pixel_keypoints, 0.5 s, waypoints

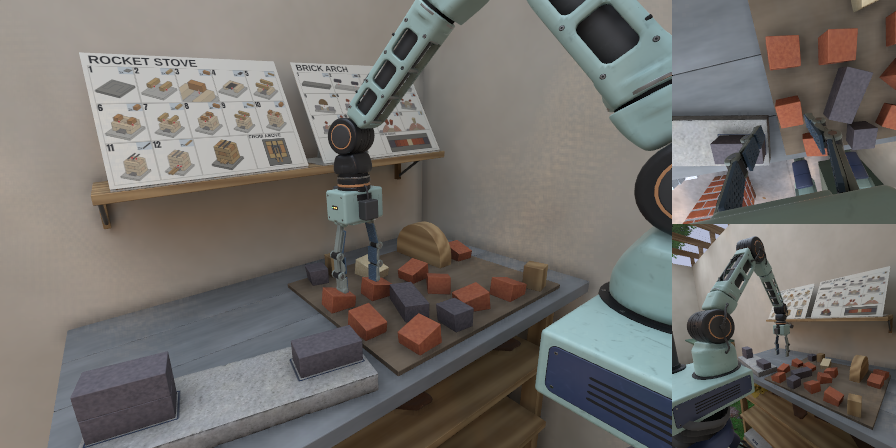R 46 108 725, 6 97 24, 81 -19 56, 71. Base. Camera 1222, -5 -96 -27

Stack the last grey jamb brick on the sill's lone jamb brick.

R569504646552583651589577597 B500500500
